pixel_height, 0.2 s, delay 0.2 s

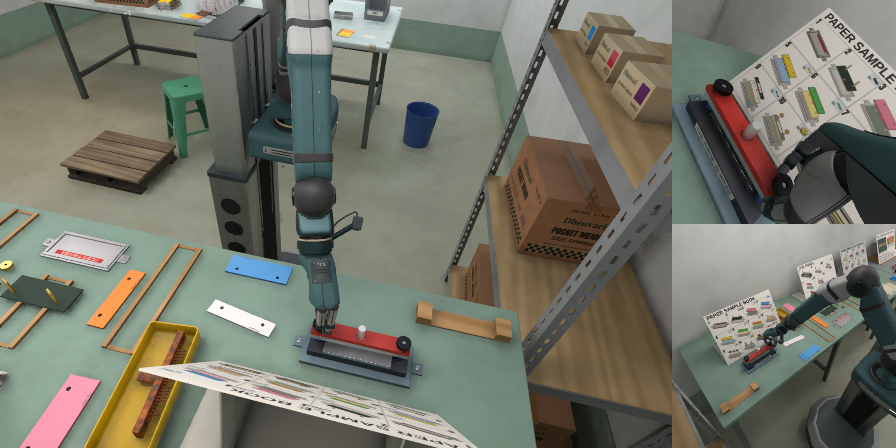R 21 649 429, -1 100 0, 14 0 -99, 16, tips 17 27 124, 17 72 126, 6 44 74. Base. Camera 740, 5 68 73, 100 -7 0

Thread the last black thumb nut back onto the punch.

R307311090500505500497t499499500i498493499m500500500 B500500499
